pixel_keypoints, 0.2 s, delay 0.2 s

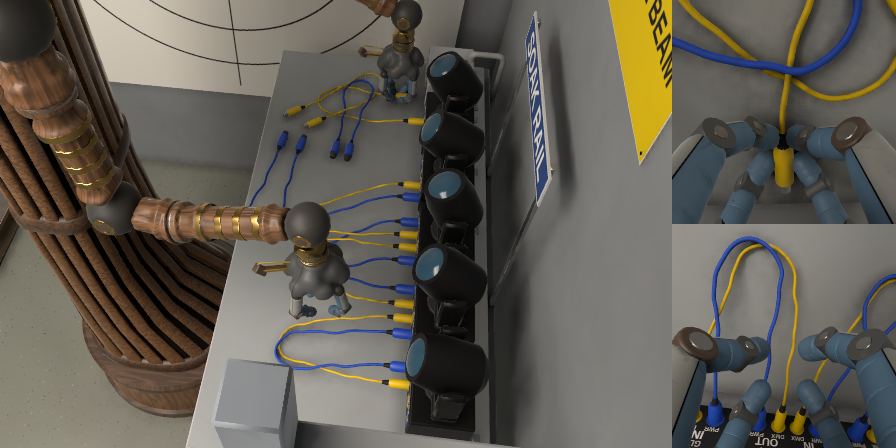R -30 160 1386, 7 56 82, 66 -64 38, 43, tips 0 -31 179, 32 0 179, 1 31 179, -31 0 179. L 180 -385 1939, -2 57 82, -60 -67 45, 18, tips 0 16 177, 17 -1 177, 1 -22 178, -22 1 177. Base. Camera 1391, 2 -57 -82

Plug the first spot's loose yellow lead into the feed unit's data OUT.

R480569500474628499496595501t500501499i500501500m500500500r500500500 L563251491557295490561302493t500493496i488501493m499513494r511498494 B500500500
